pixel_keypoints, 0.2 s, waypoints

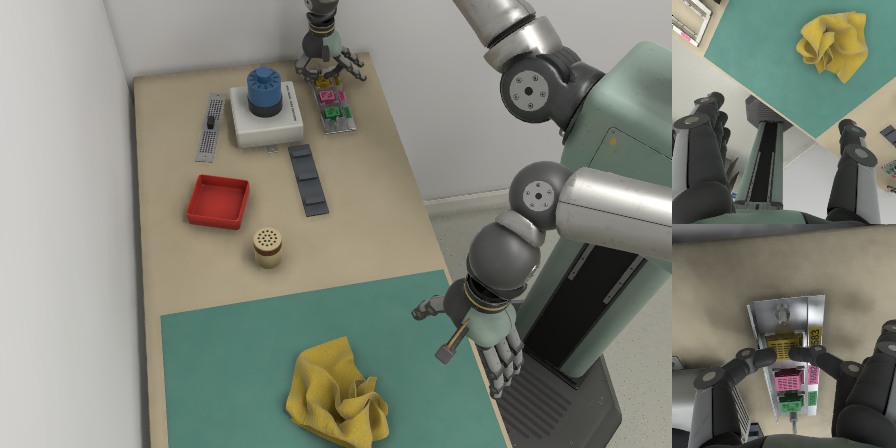R -34 -357 1583, -1 58 81, 98 -16 13, 11, tips 0 -17 128, 23 102 129, 0 12 130, -23 98 133. L 177 170 904, -4 58 81, -74 -56 36, 126, tips 0 76 145, 23 -74 147, 0 -74 147, -23 -74 147. Base. Camera 1101, 4 -58 -81

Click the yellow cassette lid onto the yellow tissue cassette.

R485228505481288505490286504t500501499i500495504m500496498r500501499 L643618500583631500667729500 B500500500
